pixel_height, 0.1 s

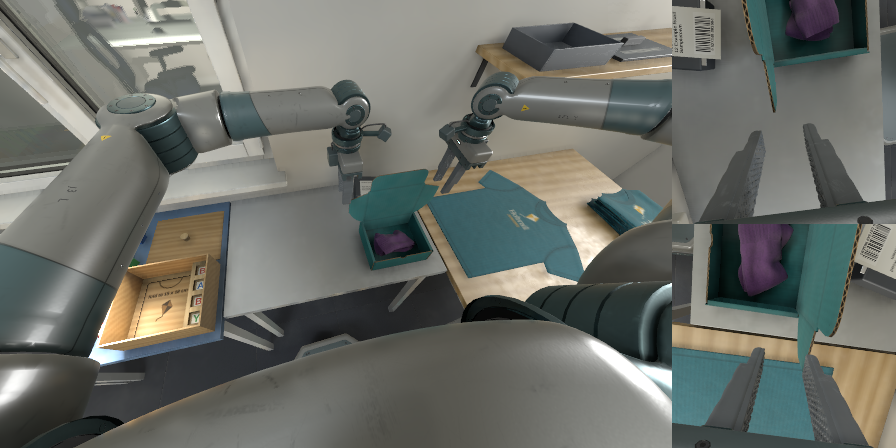R 320 495 478, -1 100 3, -20 -3 98, 40. L 25 496 438, 0 100 -1, 20 -1 -98, 40. Base. Head -15 56. Camera 744, 0 83 56, 100 0 0

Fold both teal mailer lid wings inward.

R440176246497500498500 L352190248501500500500 B500500500
